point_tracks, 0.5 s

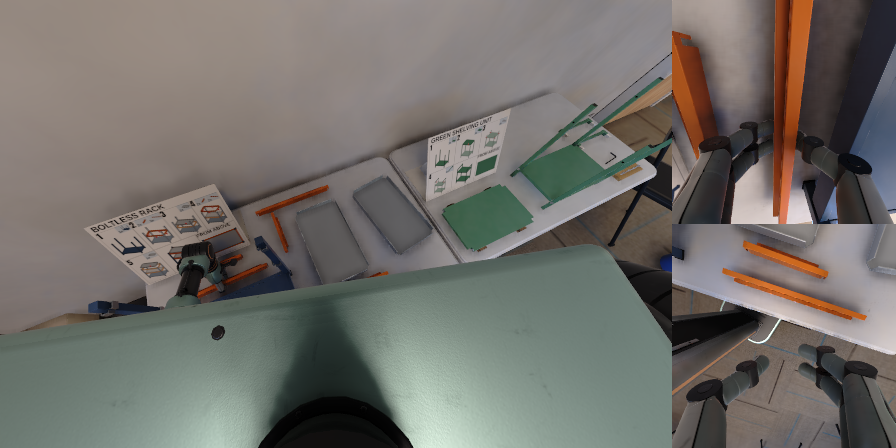R 229 255 676, -6 45 89, 71 -61 36, 31, tips 0 -25 145, 12 23 146, -12 23 146. L -440 229 876, -8 59 80, 42 75 -51, 15, tips 0 16 144, 12 -17 146, -12 -16 146. Base. Camera 929, 0 -41 -91
0: (428.3, 302.1, 0.569)
1: (406.0, 313.8, 0.666)
2: (415.9, 301.2, 0.685)
3: (0.000, -0.025, 0.145)
4: (0.012, 0.023, 0.146)
5: (-0.012, 0.023, 0.146)
10: (211.4, 268.6, 0.780)
11: (223.4, 285.7, 0.867)
12: (221.9, 277.7, 0.885)
13: (0.000, 0.016, 0.144)
14: (0.012, -0.017, 0.146)
15: (-0.012, -0.016, 0.146)
base: (0.000, 0.000, 0.000)

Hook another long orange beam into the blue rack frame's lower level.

0: (428.4, 302.1, 0.569)
1: (406.0, 313.9, 0.666)
2: (416.0, 301.2, 0.685)
4: (0.012, 0.024, 0.146)
5: (-0.012, 0.024, 0.146)
10: (203.4, 263.4, 0.710)
11: (214.4, 280.0, 0.802)
12: (215.1, 274.5, 0.813)
13: (0.000, -0.006, 0.133)
14: (0.012, 0.002, 0.138)
15: (-0.012, 0.003, 0.138)
